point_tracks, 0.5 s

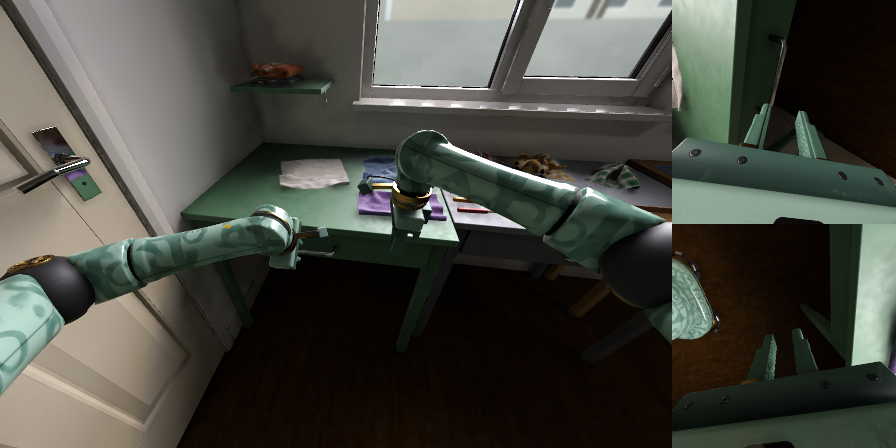R 133 44 529, -3 74 68, 11 -67 73, 22. L -103 70 622, 9 28 96, -9 96 -27, 32. Base. Head 8 38. Camera 1212, 0 -79 -62
0: (407.2, 199.6, 0.448)
1: (395.3, 249.8, 0.513)
2: (393.8, 235.9, 0.545)
10: (282.1, 240.0, 0.507)
11: (294.5, 259.5, 0.615)
12: (297.2, 239.9, 0.629)
base: (0.000, 0.000, 0.000)
head: (0.138, 0.665)

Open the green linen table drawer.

0: (407.1, 199.6, 0.448)
1: (395.2, 249.8, 0.514)
2: (393.7, 235.9, 0.545)
10: (290.8, 261.7, 0.575)
11: (302.6, 262.7, 0.696)
12: (303.7, 243.7, 0.693)
